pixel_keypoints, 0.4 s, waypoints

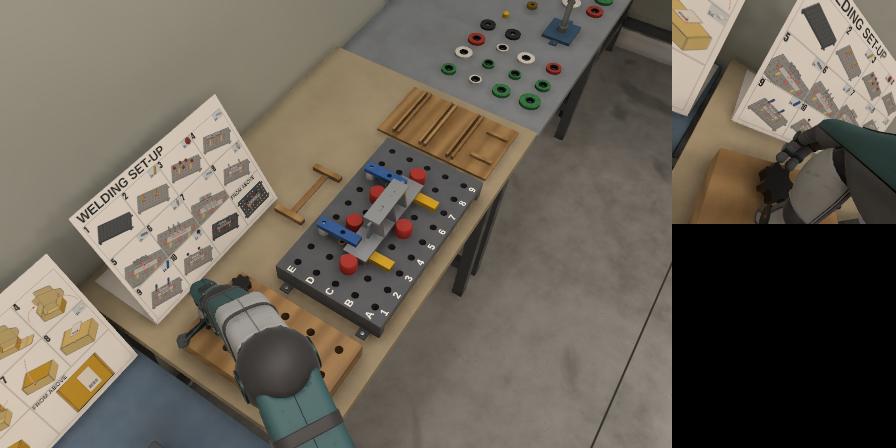R -255 189 1306, 0 60 80, -47 -71 53, 54, tips 15 13 124, 24 81 126, 7 81 126. Base. Camera 2050, 0 -60 -80

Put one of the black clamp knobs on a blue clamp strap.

R365591500381655502369619498t500506500i500495500m500495500
